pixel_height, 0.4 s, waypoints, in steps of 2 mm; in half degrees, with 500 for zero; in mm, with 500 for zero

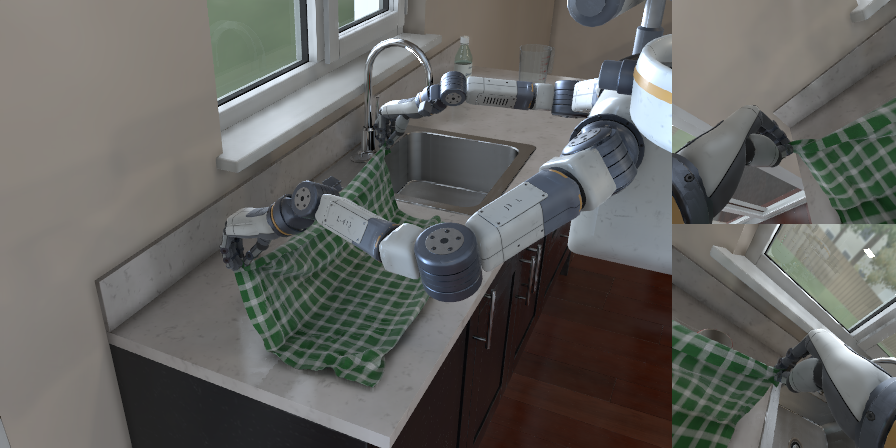R 106 637 1576, -28 95 15, -83 -31 45, 0, tips 14 40 125, 21 51 126, 6 53 126, -13 47 122, -28 49 109. L -175 639 1050, -28 95 13, 84 31 -45, 0, tips 16 -44 124, 17 -56 125, 4 -51 125, -12 -48 122, -28 -50 109. Camera 1749, -1 48 88, 100 2 0

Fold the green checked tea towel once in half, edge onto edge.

R384141557500500500500t507541477i496476488m499488494r500500500l500500500 L244257555500500500500t504464479i503520491m501510495r500500500l500501500
